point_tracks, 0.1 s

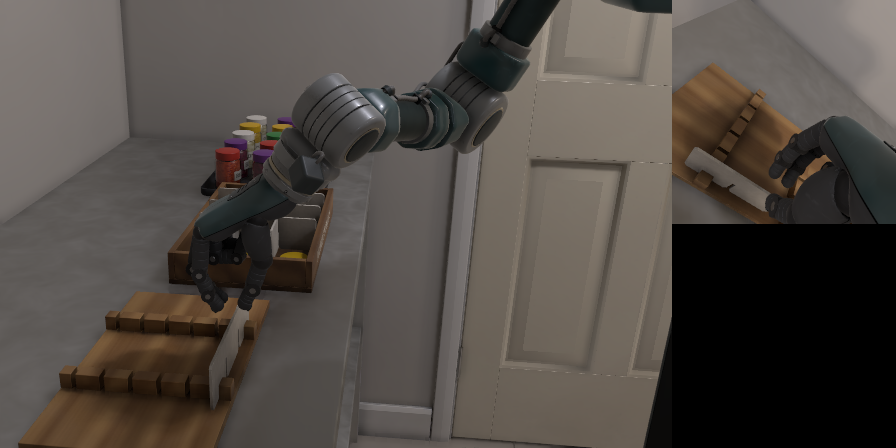R -111 78 773, -4 93 36, -100 -7 6, 12, tips 15 33 124, 24 60 125, 6 60 125, -10 40 66, -21 39 59. Base. Camera 446, 3 -93 -36
0: (229.8, 189.2, 0.730)
1: (245.5, 296.8, 0.772)
2: (216.0, 294.5, 0.774)
3: (0.015, 0.033, 0.124)
4: (0.024, 0.060, 0.125)
5: (0.006, 0.060, 0.125)
6: (-0.010, 0.040, 0.066)
7: (-0.021, 0.039, 0.059)
base: (0.000, 0.000, 0.000)

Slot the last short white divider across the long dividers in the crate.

0: (229.4, 194.0, 0.732)
1: (244.8, 301.1, 0.774)
2: (215.8, 298.8, 0.776)
5: (0.006, 0.059, 0.125)
